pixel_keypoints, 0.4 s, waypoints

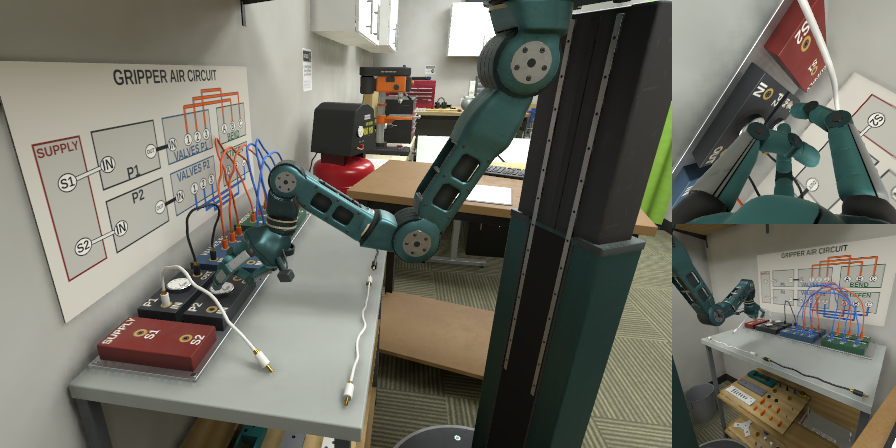R -219 116 780, -76 65 9, -64 -70 -31, 28, tips 0 29 106, 16 9 153, -16 9 152. Base. Camera 1350, 0 -93 -36

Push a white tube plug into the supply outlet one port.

R459555374417621402402593420t500500499i500500500m500499501 B500500500
